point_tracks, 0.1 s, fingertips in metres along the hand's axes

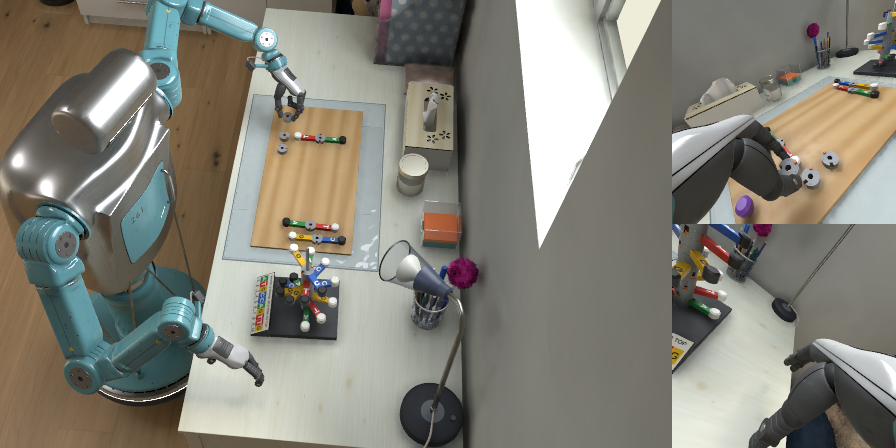R -224 321 1608, -3 57 82, 94 30 -17, 96, tips 15 -12 123, 21 106 124, 4 106 125. L -139 -314 2101, -17 84 52, -94 -29 16, 13, tips 15 -27 124, 15 -65 125, 7 -44 68. Base. Camera 1630, 3 -57 -82
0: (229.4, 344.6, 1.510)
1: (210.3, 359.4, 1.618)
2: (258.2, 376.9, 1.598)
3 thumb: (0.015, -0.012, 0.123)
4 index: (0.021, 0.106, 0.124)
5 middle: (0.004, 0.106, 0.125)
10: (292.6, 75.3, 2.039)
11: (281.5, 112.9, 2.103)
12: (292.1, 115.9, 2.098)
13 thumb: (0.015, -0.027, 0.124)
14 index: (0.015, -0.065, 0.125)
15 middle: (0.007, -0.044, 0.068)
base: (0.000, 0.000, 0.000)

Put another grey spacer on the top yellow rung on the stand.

0: (229.4, 344.7, 1.510)
1: (210.3, 359.5, 1.618)
2: (258.2, 376.9, 1.598)
10: (296.1, 80.2, 1.991)
11: (286.4, 119.3, 2.053)
12: (292.9, 121.2, 2.050)
13 thumb: (0.016, -0.046, 0.118)
14 index: (0.018, -0.045, 0.118)
15 middle: (0.007, -0.044, 0.065)
